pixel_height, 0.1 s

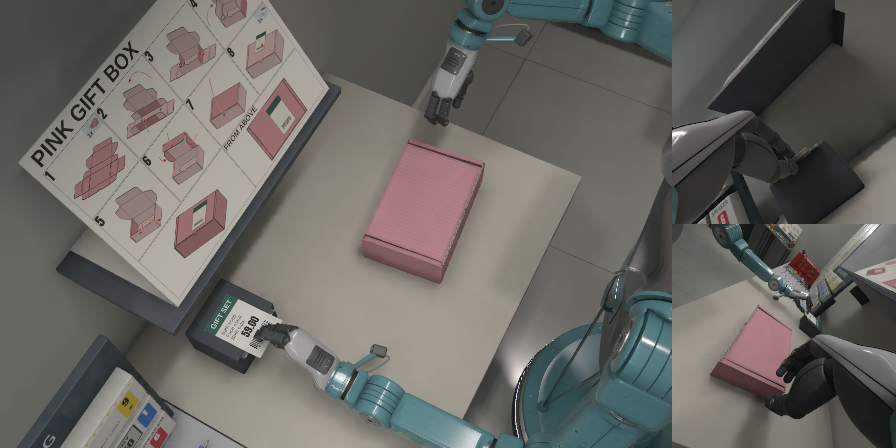R 128 1224 894, 0 100 0, -62 -1 -78, 30, tips 15 24 125, 21 69 126, 4 70 125. L -202 1296 493, -78 47 42, 41 88 -22, 0, tips 15 -39 125, 21 -53 126, 4 -53 126. Base. Camera 1377, -6 88 48, 100 7 0

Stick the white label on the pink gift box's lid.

R448110153500500500501t500500500i500501500m500500500 L267334080500500500500t503476489i498517491m501509495 B500500500
